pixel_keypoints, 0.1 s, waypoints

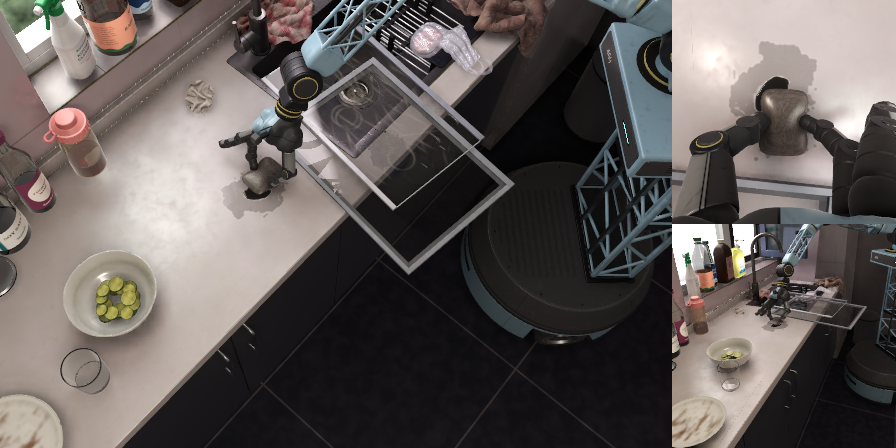R -172 -128 1664, -35 68 64, -71 -64 28, 41, tips 0 -33 176, 30 117 164, 0 31 178, -30 119 162. Camera 2289, 3 -44 -90

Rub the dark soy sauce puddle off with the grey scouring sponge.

R430380492422445493408427490t500502499i500504496m500496499r500503498
